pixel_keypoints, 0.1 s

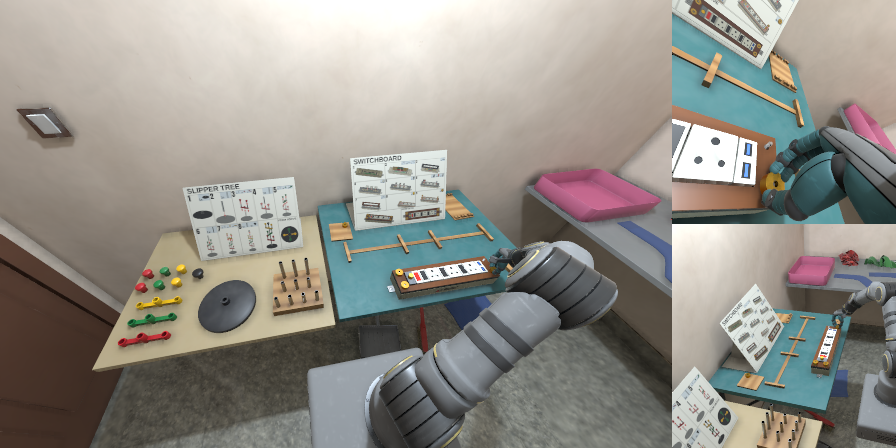R 532 148 749, -1 73 69, 43 -62 66, 16, tips 12 24 104, 21 52 105, 6 54 105. Base. Head -10 44. Camera 695, 0 -72 -69

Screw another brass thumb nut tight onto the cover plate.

R677529499656568509658562492t502515495i498492498m499491497 B500500500
